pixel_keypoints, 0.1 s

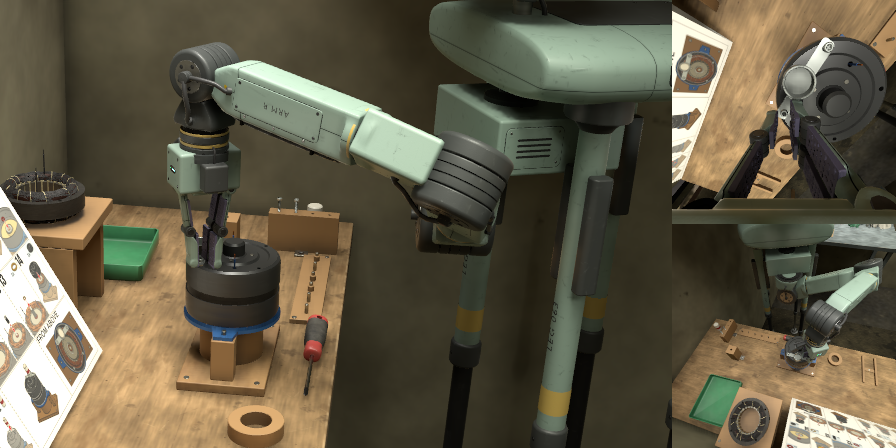R -179 37 1499, -6 93 36, 89 -11 45, 14. Base. Camera 768, 6 -93 -36

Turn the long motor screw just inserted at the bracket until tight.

R368414500356543501376539499 B500500500
